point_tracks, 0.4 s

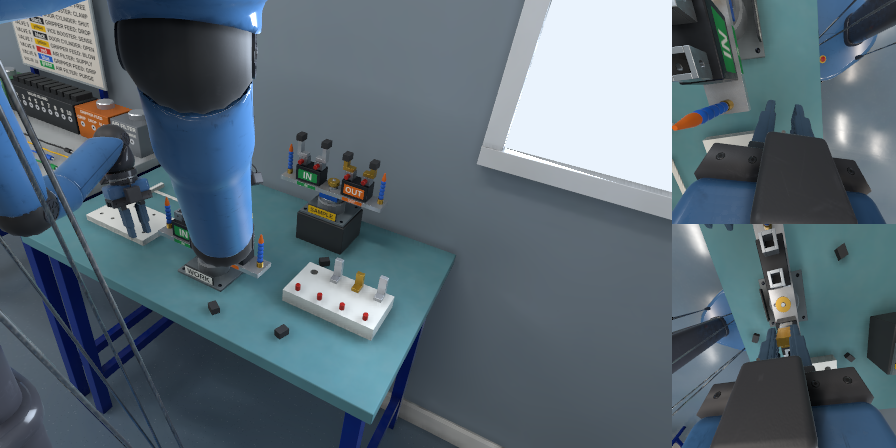R -268 -46 1062, -28 74 61, 48 -44 76, 19. L -488 15 1128, 15 93 32, -70 33 -63, 25. Base. Camera 779, 10 -83 -55
0: (227.1, 160.6, 0.989)
1: (214.5, 206.6, 1.047)
2: (225.7, 199.9, 1.076)
10: (123.7, 182.4, 1.089)
11: (128.9, 232.2, 1.114)
12: (146.9, 226.0, 1.143)
base: (0.000, 0.000, 0.000)

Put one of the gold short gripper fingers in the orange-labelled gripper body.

0: (227.6, 162.8, 0.992)
1: (217.6, 207.0, 1.056)
2: (223.2, 203.4, 1.072)
10: (123.8, 182.4, 1.089)
11: (129.1, 232.2, 1.114)
12: (147.0, 226.0, 1.142)
